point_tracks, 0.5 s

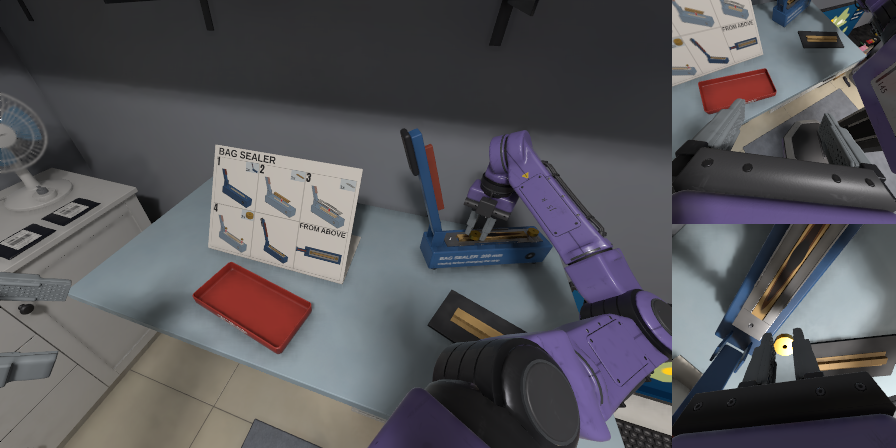R 347 17 701, 0 75 66, 79 40 -46, 24. L -315 108 311, 69 22 69, 50 54 -68, 94. Base. Camera 1452, 0 -76 -65
0: (494.0, 189.7, 0.622)
1: (467.2, 226.4, 0.711)
2: (485.5, 233.9, 0.691)
10: (-160.9, 324.7, 0.228)
11: (35.3, 368.8, 0.272)
12: (55.4, 286.4, 0.349)
base: (0.000, 0.000, 0.000)

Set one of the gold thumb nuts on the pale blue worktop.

0: (510.2, 226.9, 0.627)
1: (483.4, 259.7, 0.714)
2: (498.6, 266.5, 0.697)
10: (-161.4, 325.0, 0.228)
11: (35.3, 369.1, 0.272)
12: (55.3, 286.4, 0.349)
